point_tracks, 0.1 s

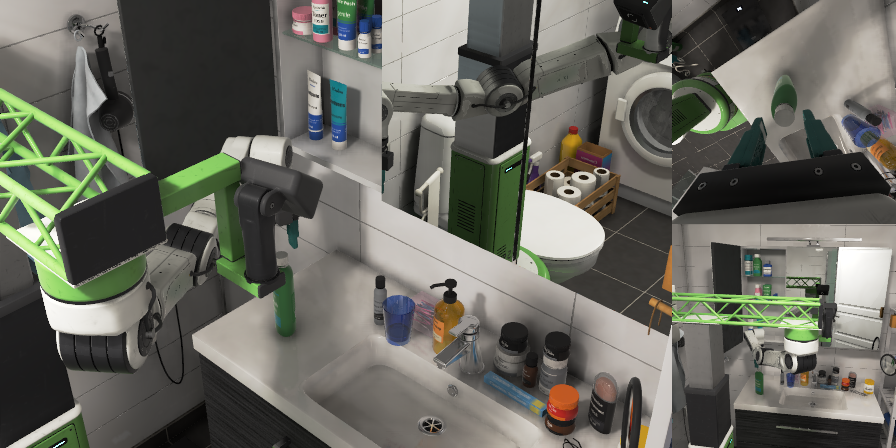R -121 46 2006, 3 83 55, 89 -28 37, 52. Camera 1344, -2 -84 -54
0: (275.1, 197.1, 1.940)
1: (263.8, 249.0, 1.993)
2: (293.9, 239.5, 2.019)

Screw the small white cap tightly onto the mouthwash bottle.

0: (274.5, 186.0, 1.926)
1: (263.0, 238.6, 1.979)
2: (293.3, 229.2, 2.005)
